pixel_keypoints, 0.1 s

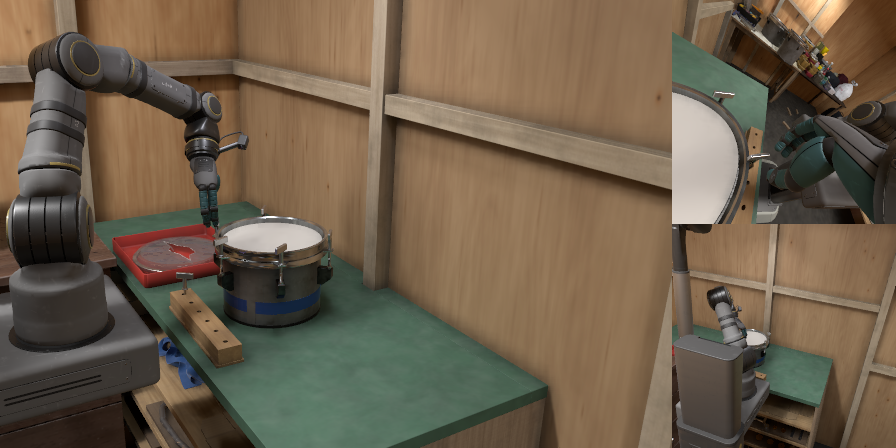R -232 -11 1281, 5 95 29, 7 29 -95, 24, tips 10 21 104, 20 57 105, 6 58 105. Base. Camera 618, 2 -95 -32

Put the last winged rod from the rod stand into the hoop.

R349414525357497528351510525t502500500i500501500m500500500 B500500500
